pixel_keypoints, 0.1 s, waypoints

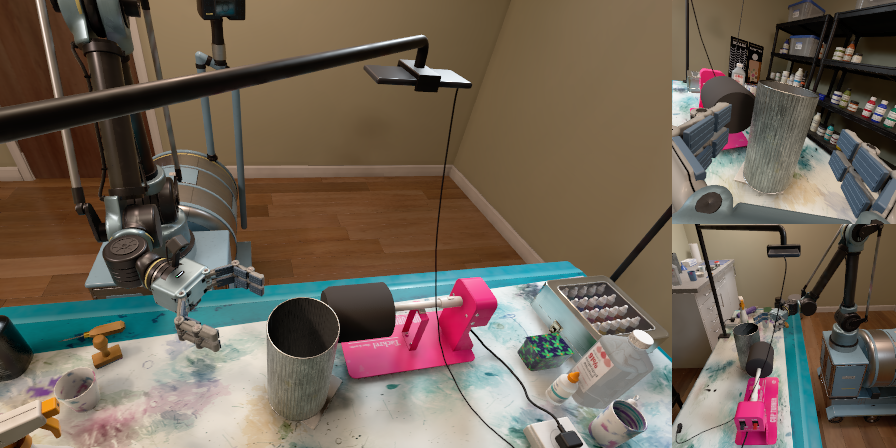R -162 152 607, 91 32 -25, -39 53 -76, 120. Camera 679, 11 -79 -61

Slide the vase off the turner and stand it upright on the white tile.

done
